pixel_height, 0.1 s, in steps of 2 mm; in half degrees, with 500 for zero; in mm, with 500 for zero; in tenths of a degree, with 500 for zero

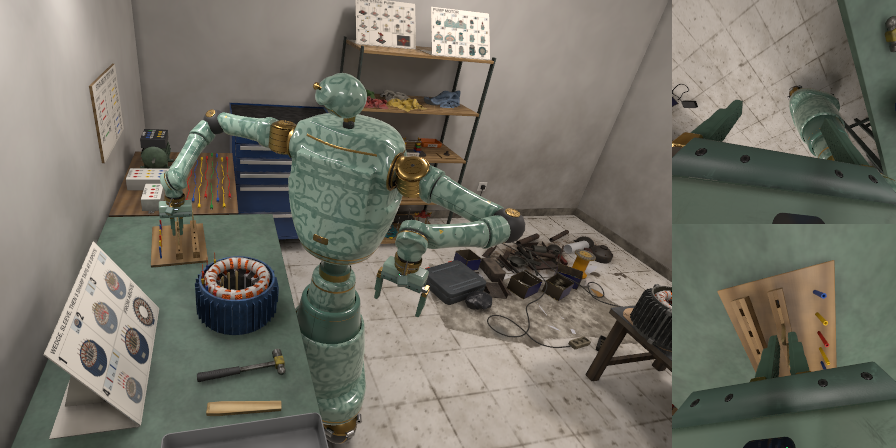R -499 874 1375, 0 100 0, -94 0 -33, 14. L 251 732 900, 0 100 1, -87 -1 49, 110. Base. Camera 1772, 6 49 87, 99 -11 0

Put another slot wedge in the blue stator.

R177231448500500500500 L397302520 B500500500
